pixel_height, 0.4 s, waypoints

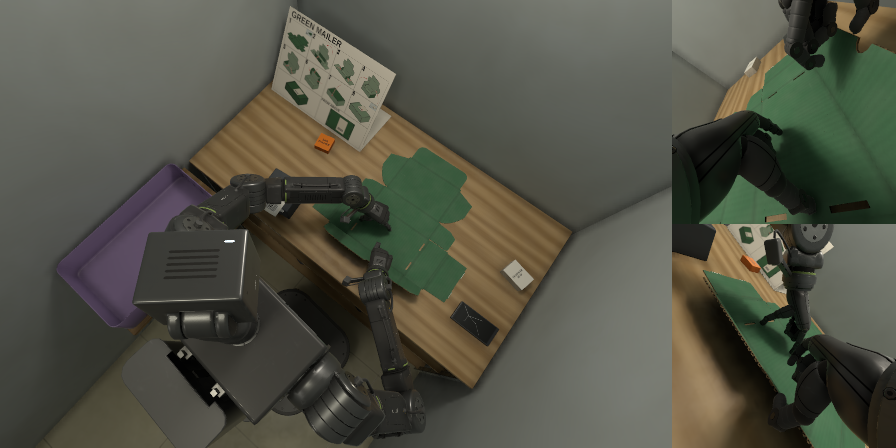R 125 1152 262, 3 99 11, 26 -12 96, 25, tips 10 15 89, 13 68 91, 5 37 62, -9 34 56, -18 33 50. L 140 1193 395, 1 100 0, -94 1 34, 61, tips 14 12 102, 14 -88 104, 5 -37 63, -8 -34 56, -18 -32 50. Base. Camera 1223, 1 95 32, 100 -1 0

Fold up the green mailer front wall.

R367268036524500494503t501497500i500500500m500500500r500500501l500500500 L374225015499501501485t500494501i504514504m500500500r500500500l500500500 B500500500
